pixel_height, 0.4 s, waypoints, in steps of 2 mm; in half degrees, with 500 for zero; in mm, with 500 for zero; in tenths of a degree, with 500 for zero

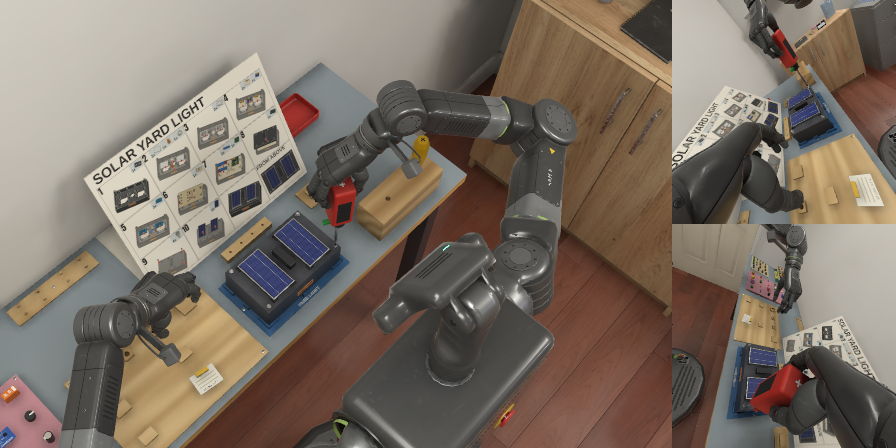R 88 1282 803, 2 100 -2, -94 1 -33, 35, tips 14 20 124, 21 70 125, 5 70 125, -10 43 56, -22 41 51. L -187 1361 603, 7 99 12, -51 14 -85, 64, tips 15 -7 125, 24 -86 126, 7 -87 125, -10 -40 66, -22 -39 60. Base. Camera 2347, 6 86 50, 100 -6 0

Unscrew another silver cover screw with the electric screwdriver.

R313211546500501500485t504547480i500475491m500477490r500500500l500500500 L176312493500500500499t500499500i500501500m499500501r500500500l501500499 B501499500
